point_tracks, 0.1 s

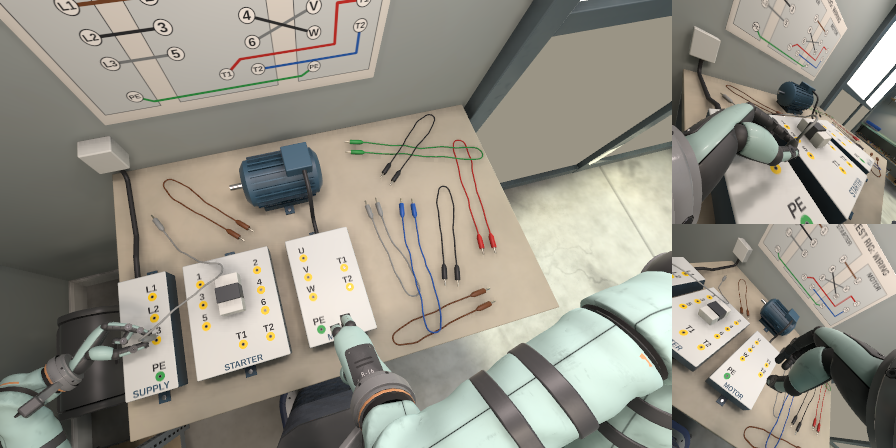R 13 175 454, -7 33 94, -27 -91 30, 19, tips 13 24 104, 18 55 105, 3 55 105. L -369 221 621, 95 9 29, 2 94 -33, 1, tips 13 -30 105, 15 -50 106, 6 -38 52. Base. Camera 781, 6 -33 -94
0: (355.1, 352.1, 0.341)
1: (348.2, 362.9, 0.448)
2: (340.5, 334.1, 0.460)
3: (0.013, 0.024, 0.104)
4: (0.018, 0.055, 0.105)
5: (0.003, 0.055, 0.105)
10: (67.0, 339.6, 0.585)
11: (140.9, 344.3, 0.617)
12: (142.9, 332.7, 0.624)
13: (0.013, -0.030, 0.105)
14: (0.015, -0.050, 0.106)
15: (0.006, -0.038, 0.052)
base: (0.000, 0.000, 0.000)

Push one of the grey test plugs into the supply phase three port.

0: (359.0, 357.0, 0.340)
1: (351.2, 366.9, 0.447)
2: (343.5, 337.4, 0.459)
3: (0.013, 0.023, 0.105)
4: (0.018, 0.055, 0.106)
5: (0.004, 0.056, 0.105)
10: (67.4, 339.6, 0.585)
11: (141.3, 344.3, 0.617)
12: (143.3, 332.8, 0.624)
13: (0.017, -0.045, 0.100)
14: (0.016, -0.034, 0.101)
